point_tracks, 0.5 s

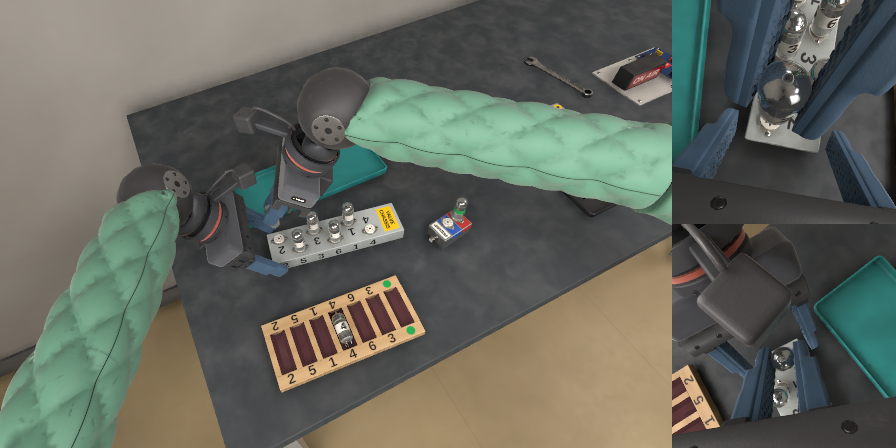R -95 -21 619, -46 52 72, -1 -82 58, 17. L -101 38 675, 59 33 74, 28 78 -56, 76. Camera 1396, -5 -58 -82
0: (303.7, 158.1, 0.532)
1: (269.8, 219.3, 0.608)
2: (271.8, 199.2, 0.630)
10: (212.4, 221.7, 0.586)
11: (278.1, 271.4, 0.648)
12: (266.7, 223.2, 0.702)

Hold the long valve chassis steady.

0: (304.2, 162.9, 0.538)
1: (270.7, 220.6, 0.617)
2: (272.3, 204.8, 0.634)
10: (214.5, 224.2, 0.591)
11: (278.2, 267.3, 0.659)
12: (269.3, 230.2, 0.701)
